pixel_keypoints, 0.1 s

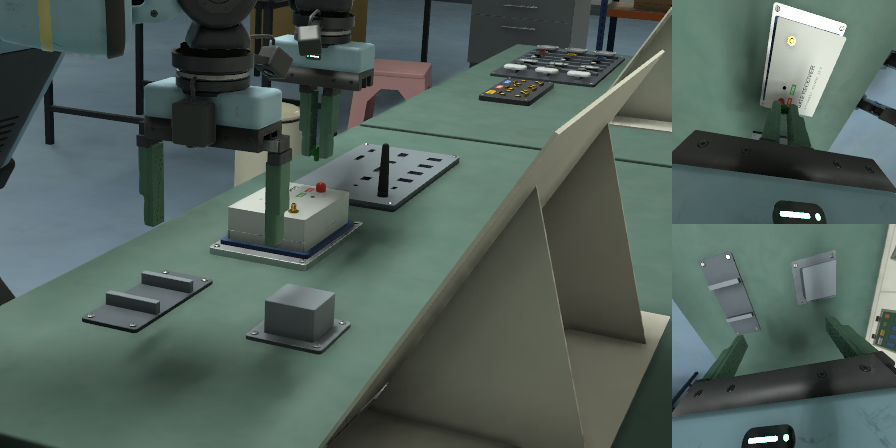R -110 -3 998, -3 95 30, 92 14 -35, 110. L -21 -90 1293, -5 95 30, -92 -16 35, 10. Base. Camera 412, 5 -95 -30

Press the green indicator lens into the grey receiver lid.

R377295500 L483252495471406494487410496 B500500500
